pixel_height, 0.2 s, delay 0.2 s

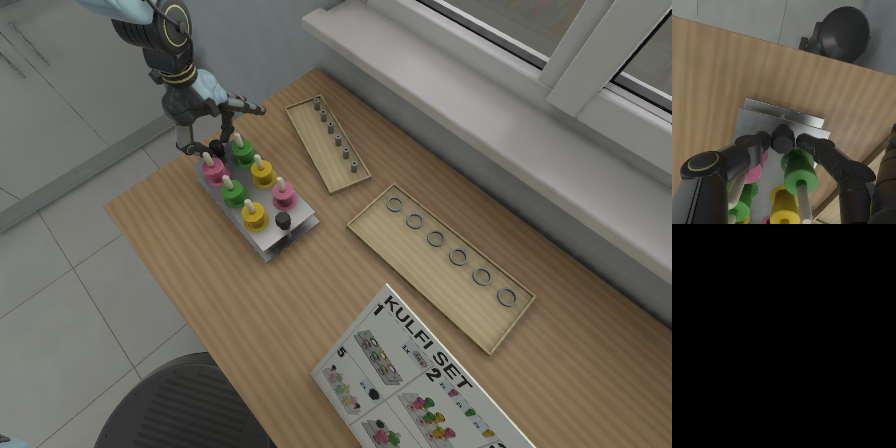R -281 591 497, 0 100 0, 59 0 81, 29, tips 0 -27 176, 30 123 158, 0 25 178, -30 125 157. Base. Camera 689, -2 90 44, 100 2 0

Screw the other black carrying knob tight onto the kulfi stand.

R216142096500505500483t500499500i500501499m500491500r500500500 B500500500
